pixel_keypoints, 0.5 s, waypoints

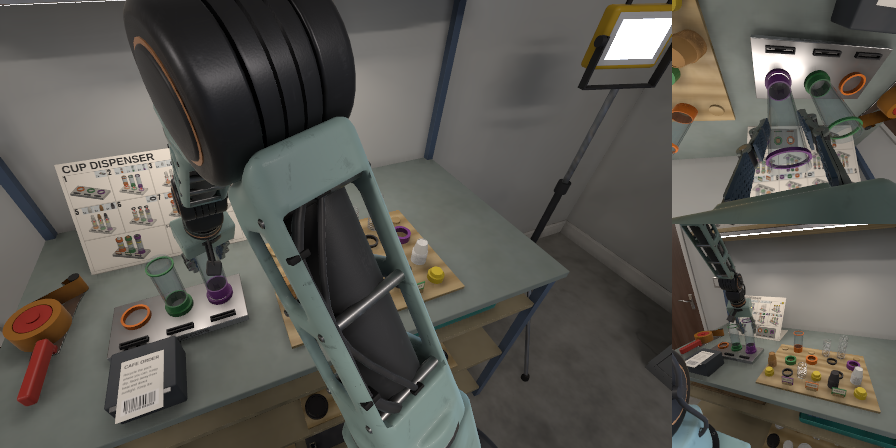R -288 76 730, -30 43 85, -76 43 -48, 50. Base. Camera 692, 0 -76 -65

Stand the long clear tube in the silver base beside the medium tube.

R369518500384541495358561502 B500500500
